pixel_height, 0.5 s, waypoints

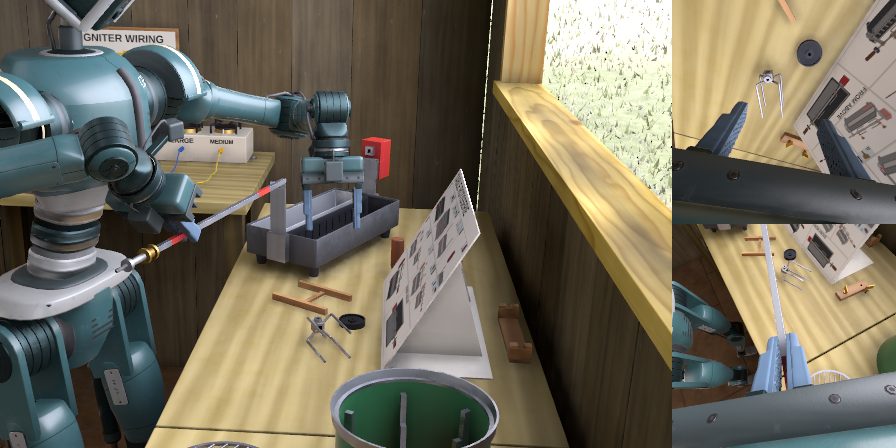R -198 392 1154, 33 70 63, 92 -10 -38, 7. L 5 495 1525, 4 97 -22, 99 -2 11, 76. Base. Camera 705, 1 31 95, 100 -2 0

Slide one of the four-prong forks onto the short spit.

R186230314501500500493 L326294102561470518500 B500500500
